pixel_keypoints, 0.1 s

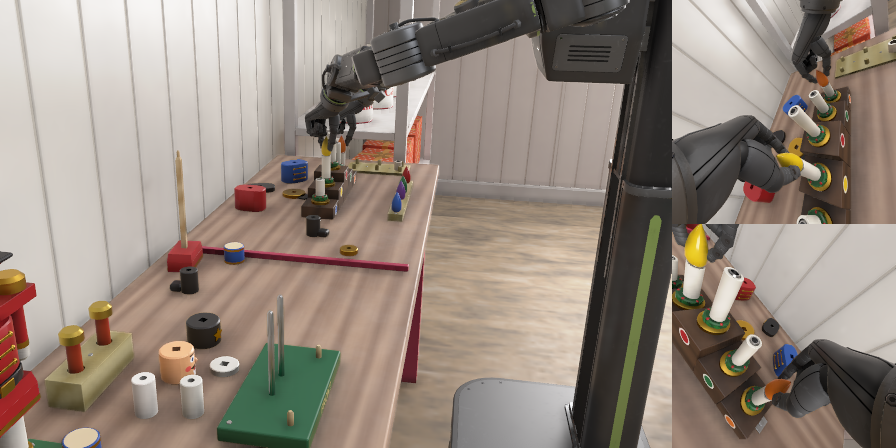R 15 -214 1746, -1 94 34, -100 1 -7, 5, tips 9 27 104, 13 53 106, 5 37 57, -8 33 51, -17 33 46. L -23 -183 1552, -1 94 34, 56 29 -78, 6, tips 16 -27 104, 13 -54 105, 5 -37 57, -8 -34 51, -18 -33 46. Base. Camera 507, 1 -94 -34

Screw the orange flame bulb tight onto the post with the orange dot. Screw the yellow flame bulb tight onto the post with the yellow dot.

R505309500508377499502377501t508526488i507469484m500500498r500500498l500500498 L489305500491383502488380499t499474488i505527487m500500498r500500498l500500498 B500500500
